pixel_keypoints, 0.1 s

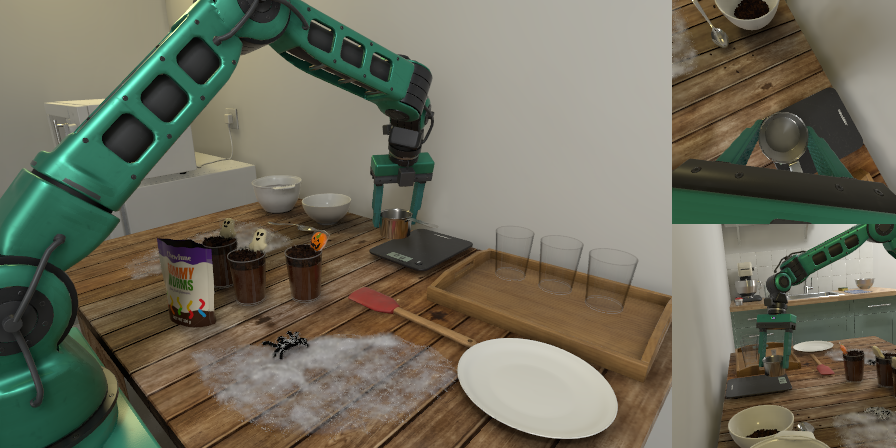R 139 -11 1025, -3 78 62, 99 -7 14, 78. Camera 427, -3 -94 -33

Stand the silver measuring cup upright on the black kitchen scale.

R585427511560492512596487510
